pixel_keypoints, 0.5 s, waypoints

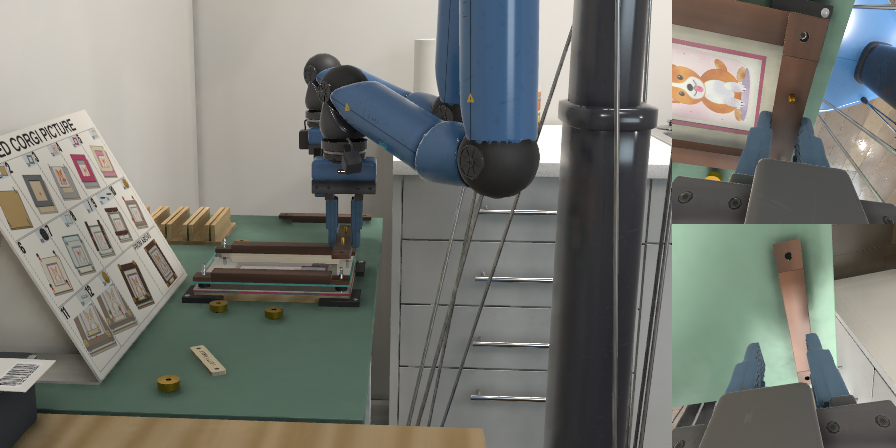R -25 -70 1792, 0 97 22, 7 -22 97, 42. L 13 22 1392, 0 97 23, 100 1 -7, 25. Base. Camera 418, 0 -97 -23

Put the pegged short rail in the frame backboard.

R487375512486469512489459512 L507405500519521500496520500 B500500500
